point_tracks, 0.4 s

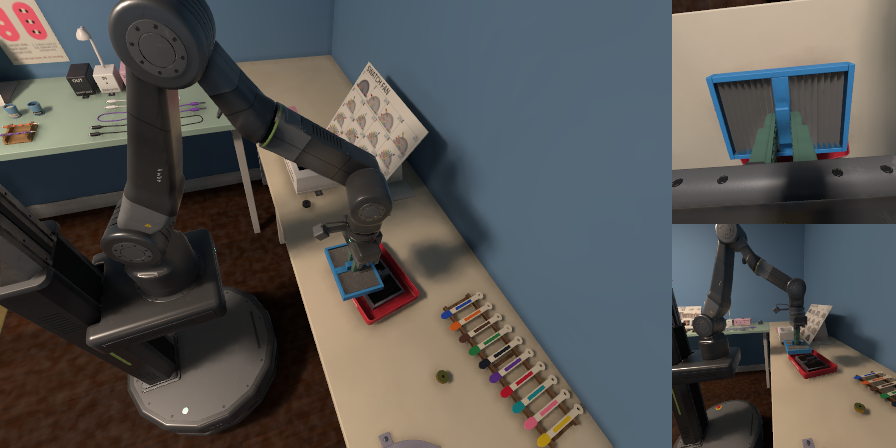R 43 92 730, -7 62 78, -32 -75 57, 13. Base. Camera 749, 7 -62 -78
0: (360.1, 231.4, 0.637)
1: (356.0, 267.9, 0.720)
2: (351.0, 256.5, 0.739)
base: (0.000, 0.000, 0.000)

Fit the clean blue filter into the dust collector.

0: (345.8, 193.9, 0.690)
1: (342.6, 229.8, 0.778)
2: (339.9, 223.8, 0.790)
